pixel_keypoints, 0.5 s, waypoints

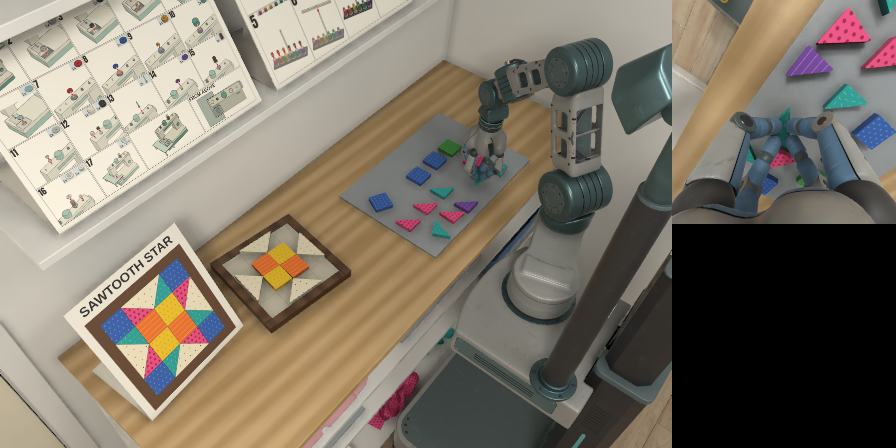R 385 -143 1657, 0 65 76, -68 -56 48, 15, tips 0 -17 158, 17 0 157, 0 17 158, -19 0 158. Base. Camera 1229, -1 -65 -76

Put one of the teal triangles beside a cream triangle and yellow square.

R585396472583449475577442471t500505498i495500498m500492497r506500497 B500500500
